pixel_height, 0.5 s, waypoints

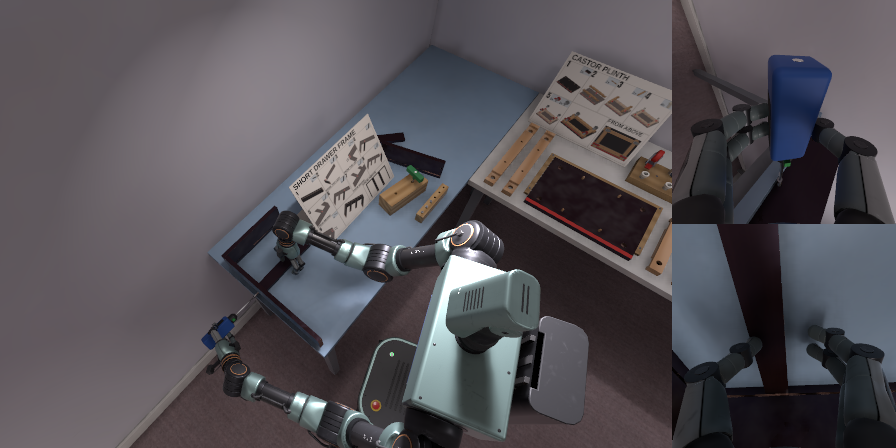R -224 1222 518, -11 99 -13, 77 0 -64, 50, tips 0 -34 145, 12 34 147, -12 33 147. L -445 1246 282, -47 54 69, -43 -83 35, 35, tips 0 31 147, 12 -21 143, -12 -21 143. Base. Camera 1253, -4 87 48, 100 4 0

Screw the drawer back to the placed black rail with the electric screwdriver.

R292267000493500491505t500495503i500500500m500500500 L221329006501501501485t500457480i500530485m500531485 B500500500
